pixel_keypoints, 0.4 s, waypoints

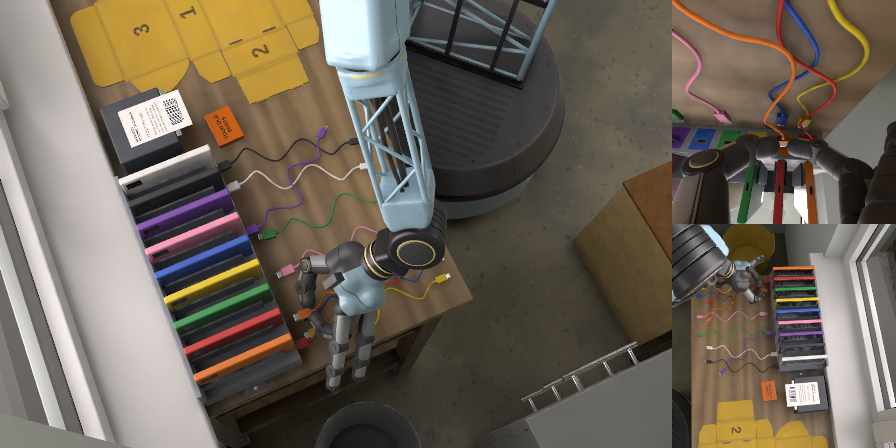R -44 147 1298, -58 49 65, 40 87 -29, 8, tips 0 -17 159, 30 126 155, 0 14 160, -30 127 154. Camera 2052, 0 -34 -94

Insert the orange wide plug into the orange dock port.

R513585502468626501472641503t500519488i500500500m500471480r500500500
